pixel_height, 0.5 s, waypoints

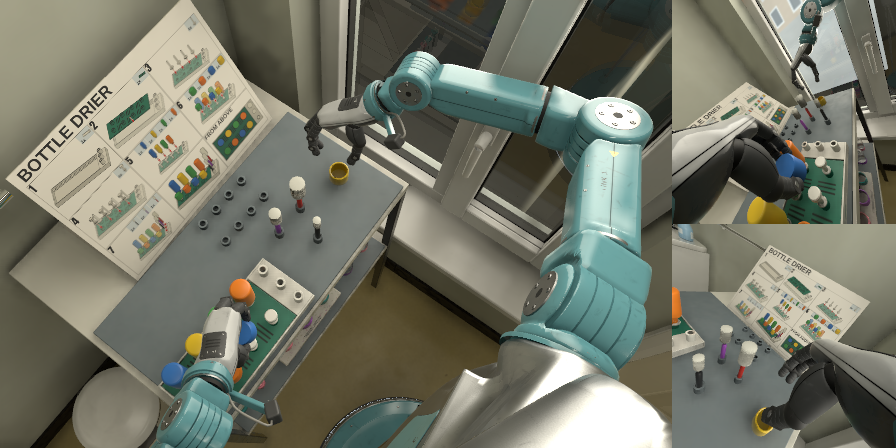R 4 915 487, -10 97 -24, -94 0 35, 49, tips 14 15 125, 21 79 125, 4 79 125. L -137 893 163, 12 97 21, 13 19 -97, 31, tips 15 -22 125, 22 -68 125, 4 -69 125. Base. Camera 1035, 1 93 36, 100 -1 0

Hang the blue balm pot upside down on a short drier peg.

R338165054528491490501t500500500i500500500m500500500 L248337096476497514485t500493499i500504499m500503500
